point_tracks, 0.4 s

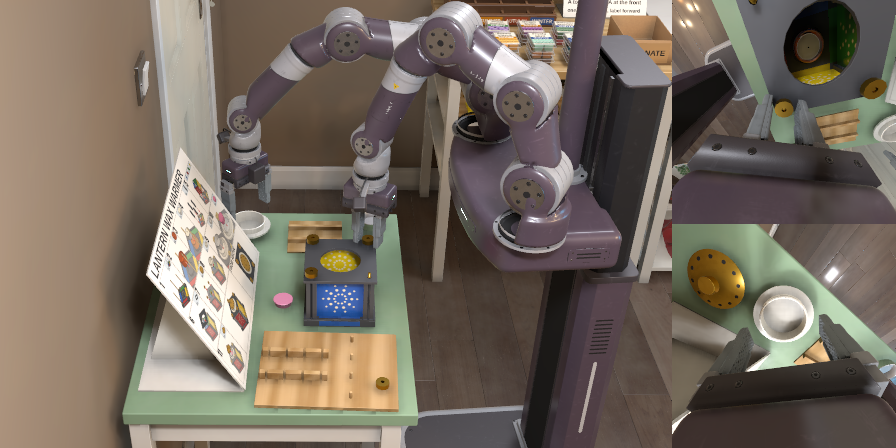R -195 -42 2093, -1 83 56, 68 -41 61, 92. L 64 26 1892, -1 83 56, -90 -25 35, 32. Base. Camera 1213, 1 -83 -56
0: (244.1, 157.0, 2.025)
1: (227.3, 214.4, 2.059)
2: (264.8, 194.2, 2.127)
10: (369.2, 184.9, 1.824)
11: (355.2, 232.9, 1.901)
12: (379.4, 239.5, 1.883)
base: (0.000, 0.000, 0.000)

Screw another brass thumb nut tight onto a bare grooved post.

0: (244.1, 157.0, 2.025)
1: (227.2, 214.4, 2.058)
2: (264.8, 194.2, 2.127)
10: (368.9, 184.6, 1.825)
11: (355.0, 238.8, 1.883)
12: (378.9, 233.1, 1.901)
